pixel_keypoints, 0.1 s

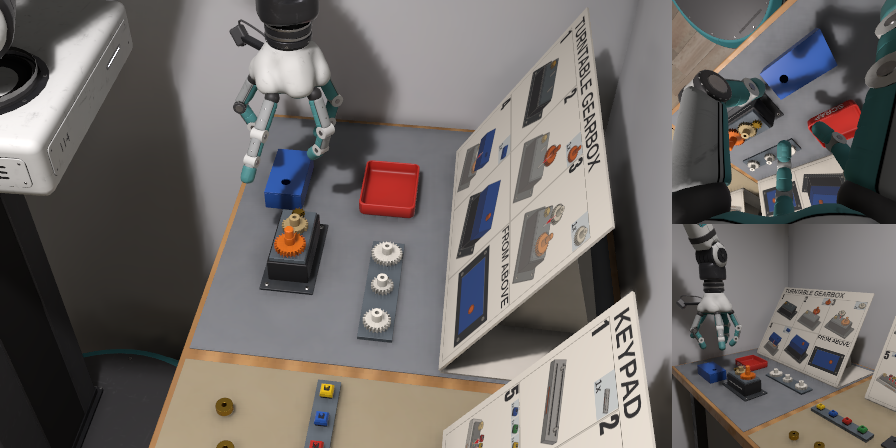R -61 -120 1162, -1 75 66, 99 11 -11, 69, tips 0 -43 147, 108 -35 133, 24 34 146, -25 34 146, -109 -35 133. Camera 835, -2 -72 -69

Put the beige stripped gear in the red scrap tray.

R451277463422388468488396467t500501500i504499496m500500500r500500500l496499497
